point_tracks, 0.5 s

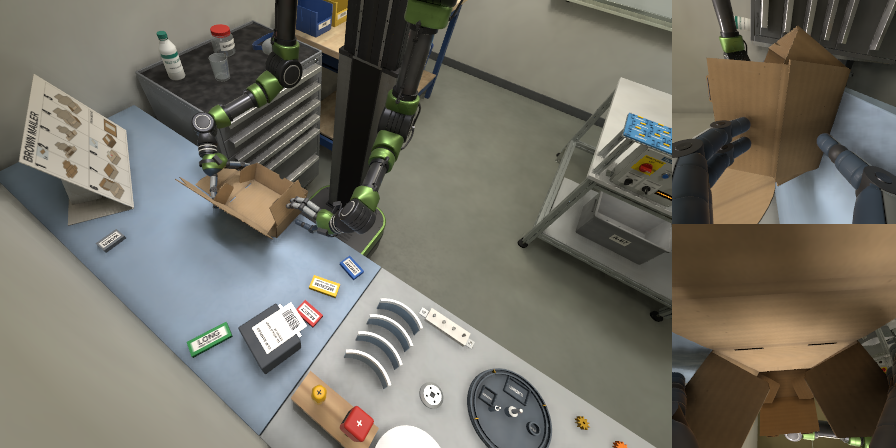R -341 -122 1077, 62 71 35, 50 -69 52, 126, tips 0 -103 127, 12 102 129, -12 103 128. L -126 -33 972, -88 -26 40, 15 65 75, 70, tips 0 44 146, 12 -43 146, -12 -42 147. Base. Camera 1711, 7 -57 -82
0: (212.2, 161.7, 1.036)
1: (223.7, 201.8, 1.039)
2: (251.4, 175.5, 1.115)
3: (0.000, -0.103, 0.127)
4: (0.012, 0.102, 0.129)
5: (-0.012, 0.103, 0.128)
10: (328.0, 222.5, 0.924)
11: (298.5, 221.8, 1.006)
12: (291.5, 202.7, 0.939)
13: (0.000, 0.044, 0.146)
14: (0.012, -0.043, 0.146)
15: (-0.012, -0.042, 0.147)
base: (0.000, 0.000, 0.000)

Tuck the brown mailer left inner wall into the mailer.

0: (212.8, 161.8, 1.036)
1: (224.2, 202.0, 1.039)
2: (251.9, 175.7, 1.115)
5: (-0.012, 0.102, 0.129)
10: (324.5, 221.6, 0.934)
11: (295.0, 220.2, 1.013)
12: (288.5, 201.3, 0.945)
14: (0.012, -0.043, 0.147)
15: (-0.012, -0.043, 0.147)
